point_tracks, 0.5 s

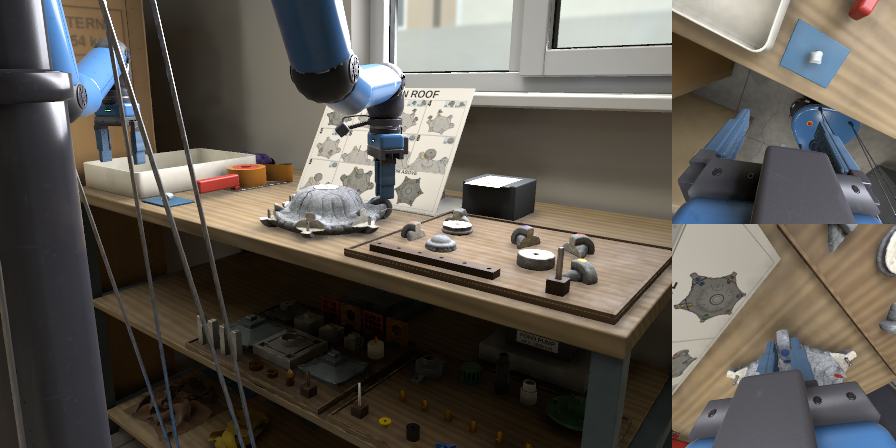R 102 -68 1179, 1 97 25, 23 24 -94, 21. L -489 -152 1289, 1 97 25, 90 10 -43, 94. Base. Camera 296, -1 -97 -25
0: (384.0, 133.0, 1.149)
1: (380.6, 188.9, 1.198)
2: (386.7, 192.6, 1.160)
10: (115.5, 103.0, 1.258)
11: (140.0, 157.9, 1.264)
12: (103.3, 155.3, 1.313)
base: (0.000, 0.000, 0.000)

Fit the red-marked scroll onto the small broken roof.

0: (387.0, 126.4, 1.141)
1: (382.7, 182.6, 1.195)
2: (390.5, 187.0, 1.147)
10: (115.4, 102.9, 1.258)
11: (139.9, 157.8, 1.264)
12: (103.3, 155.2, 1.313)
